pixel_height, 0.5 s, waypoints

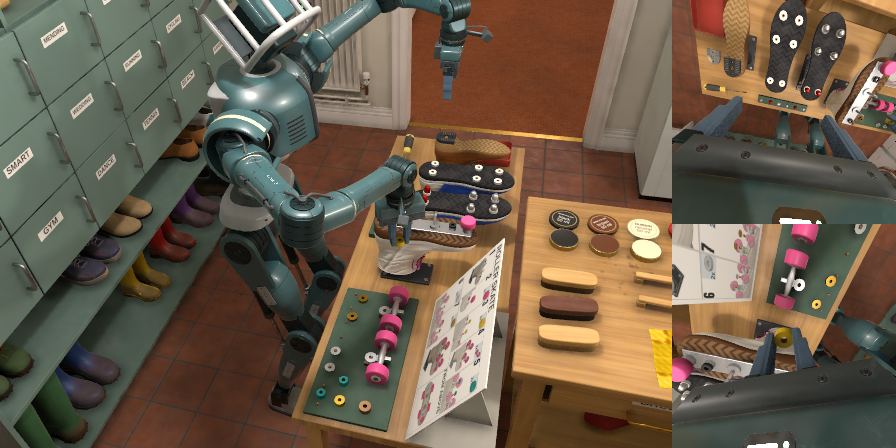R 87 1031 1097, -1 100 0, -97 -1 -23, 23. L 253 822 1474, 0 100 0, -27 0 -96, 110. Base. Camera 1257, -4 66 75, 100 7 0

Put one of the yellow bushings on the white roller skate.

R433204258500558499477 L449083435
